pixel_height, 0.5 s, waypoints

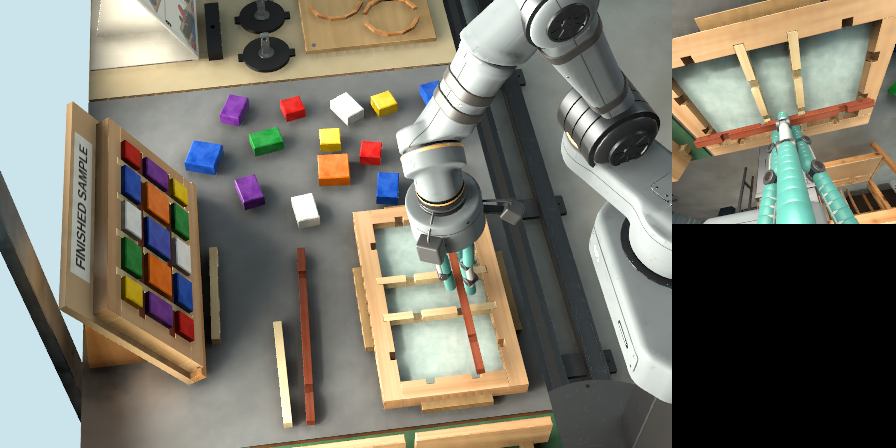R 151 1296 871, 20 98 1, -59 11 80, 19. Base. Camera 1351, -2 80 60, 100 2 0

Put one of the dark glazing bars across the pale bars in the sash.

R460280046500500500490
